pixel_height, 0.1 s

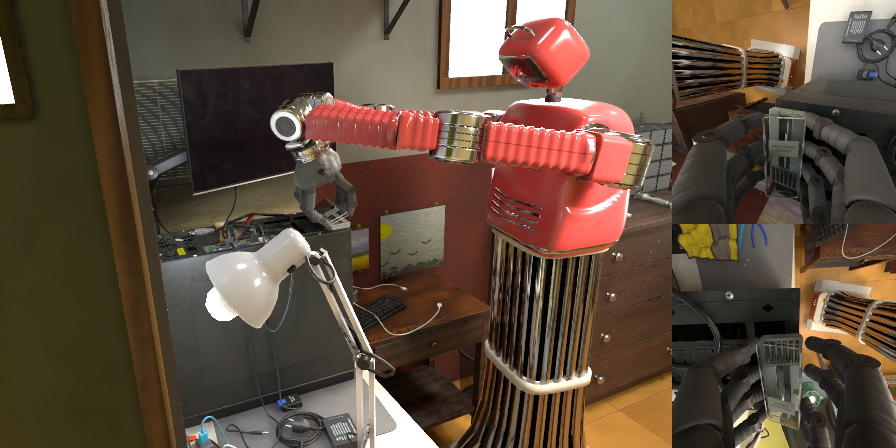R -38 350 1170, 5 100 -3, 92 -4 40, 48, tips 19 -33 146, 18 32 146, -18 32 146, -18 -32 146. L -14 340 1103, 33 92 18, -85 38 -38, 39, tips 19 28 146, 18 -27 146, -18 -27 146, -18 28 146. Camera 758, -1 31 95, 100 3 0

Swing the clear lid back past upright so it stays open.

R322208413500500500498t500501500i500499501m500499500r500501500 L334214418500500500485t499474491i499539482m499538482r499463485
